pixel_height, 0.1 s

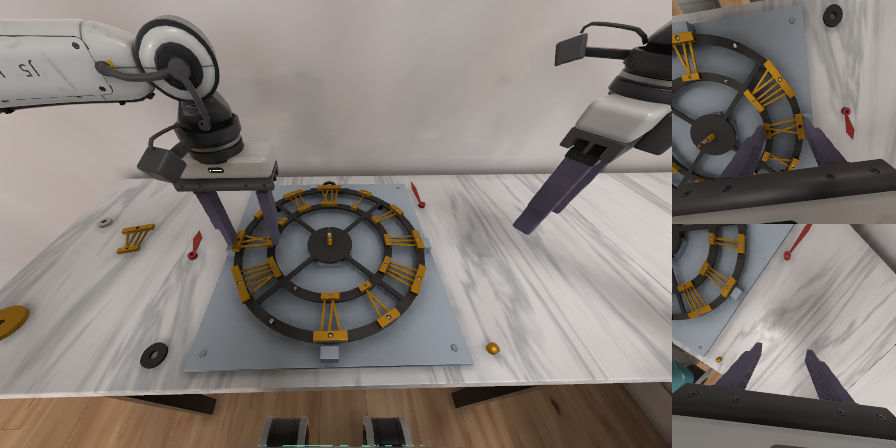R 319 238 254, 0 100 0, 85 0 52, 77. L -148 303 263, 0 100 0, -100 0 -2, 67. Base. Head 0 46. Camera 355, 0 72 70, 100 0 0

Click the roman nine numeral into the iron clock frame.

L253238045500500500490 B500500500 E500500
